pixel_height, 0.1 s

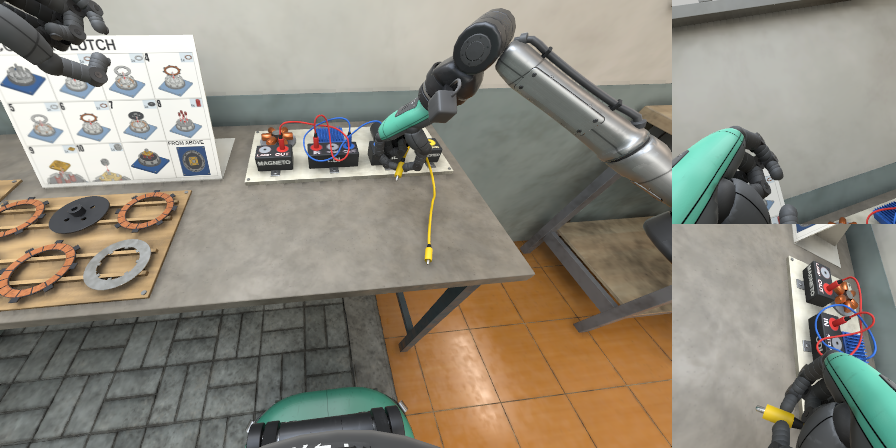R 130 292 378, 26 97 -2, -84 23 49, 2, tips 18 33 107, 18 55 109, 7 45 63, -10 43 56, -22 42 51. L -275 96 352, 45 66 60, 10 63 -77, 14, tips 17 -26 106, 17 -67 108, 7 -43 74, -10 -40 66, -21 -39 59. Base. Head -6 42. Camera 406, 1 77 63, 100 -2 0

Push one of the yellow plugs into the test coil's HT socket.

R402159115514508490498t501511494i503487492m500500500r500500500l501499500 L110049310500500500501t500500500i500499500m500500500r500500500l500500500 B500500500
